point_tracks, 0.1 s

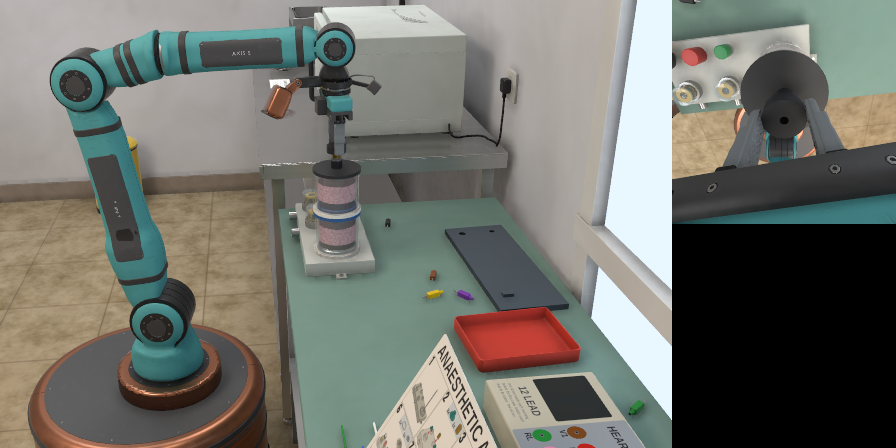R 1 -174 1737, 1 91 41, 23 40 -89, 43. Base. Camera 849, -1 -91 -41
0: (335.1, 92.1, 1.688)
1: (332.4, 140.6, 1.765)
2: (338.9, 149.4, 1.709)
base: (0.000, 0.000, 0.000)

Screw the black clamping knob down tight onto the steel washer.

0: (335.1, 92.1, 1.688)
1: (332.6, 141.0, 1.763)
2: (338.7, 149.1, 1.711)
